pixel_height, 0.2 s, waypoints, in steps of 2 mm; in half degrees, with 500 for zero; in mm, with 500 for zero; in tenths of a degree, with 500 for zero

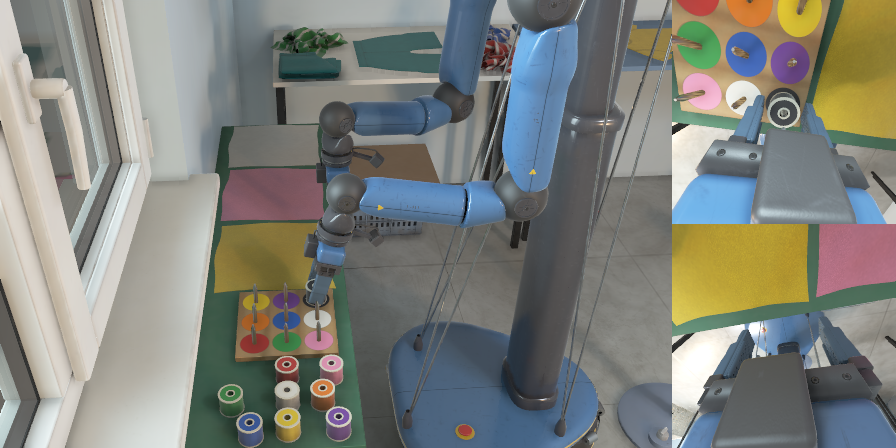R 0 866 1368, 0 100 0, -7 0 100, 94. L -42 890 1114, -26 96 -2, -6 1 100, 54. Base. Camera 1682, 0 55 83, 100 0 0

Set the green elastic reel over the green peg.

R336208408 L314279407501500499500 B500500500
